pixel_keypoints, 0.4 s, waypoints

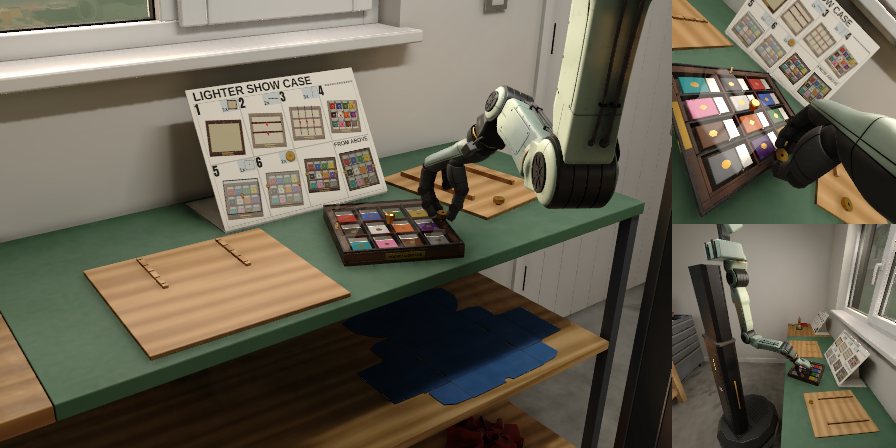R 217 -28 1521, 0 92 40, -68 -29 68, 21, tips 20 36 147, 31 76 149, 8 77 149, -13 52 67. Base. Camera 629, 1 -92 -40

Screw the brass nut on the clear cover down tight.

R609393501614478508597477494t500502500i500501500m500499500r500500500 B500500500
